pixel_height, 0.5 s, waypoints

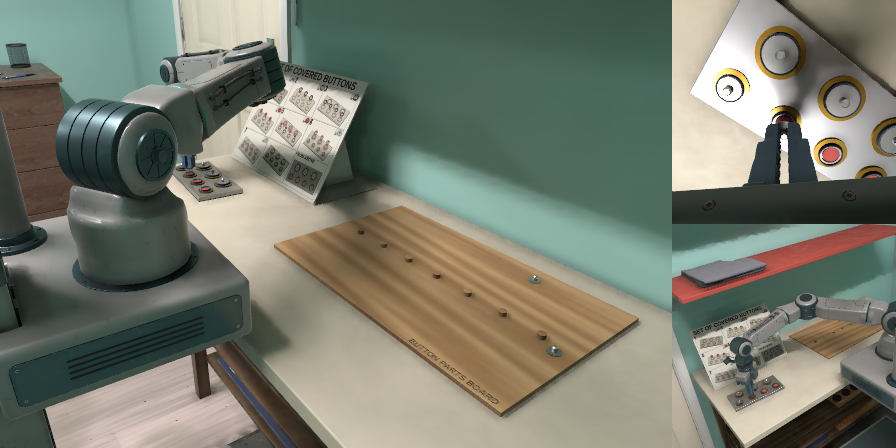R -365 436 1278, 0 100 1, 95 1 -30, 6. Base. Camera 484, 1 43 90, 100 -2 0

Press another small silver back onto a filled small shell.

R188166036500500500494 B500500500
